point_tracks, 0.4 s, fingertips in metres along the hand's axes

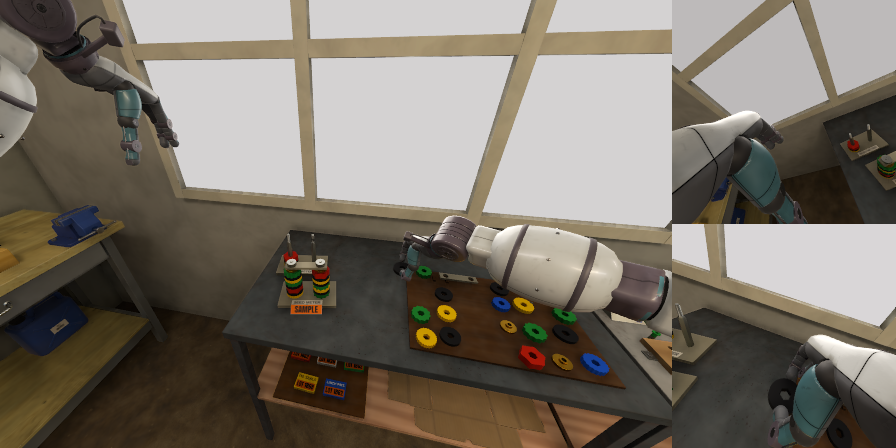R 215 143 787, -29 79 54, 18 -51 84, 30, tips 24 23 136, 25 92 136, 9 56 78. L -399 -167 531, 0 85 52, 7 52 -85, 119, tips 22 14 152, 30 -130 154, 6 -130 154. Base. Camera 661, 0 -86 -52
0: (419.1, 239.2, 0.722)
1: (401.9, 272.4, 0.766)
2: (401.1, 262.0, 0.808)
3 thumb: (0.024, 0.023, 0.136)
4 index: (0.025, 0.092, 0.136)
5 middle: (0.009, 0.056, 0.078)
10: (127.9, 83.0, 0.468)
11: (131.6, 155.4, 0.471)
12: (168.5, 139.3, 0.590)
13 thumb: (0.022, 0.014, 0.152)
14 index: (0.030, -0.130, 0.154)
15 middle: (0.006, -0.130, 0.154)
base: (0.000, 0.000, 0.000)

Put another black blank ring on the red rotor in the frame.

0: (386.9, 221.3, 0.742)
1: (372.4, 253.7, 0.790)
2: (372.2, 247.1, 0.820)
3 thumb: (0.025, 0.035, 0.133)
4 index: (0.026, 0.082, 0.133)
5 middle: (0.009, 0.056, 0.079)
10: (127.5, 82.5, 0.468)
11: (131.4, 155.0, 0.471)
12: (168.3, 138.9, 0.589)
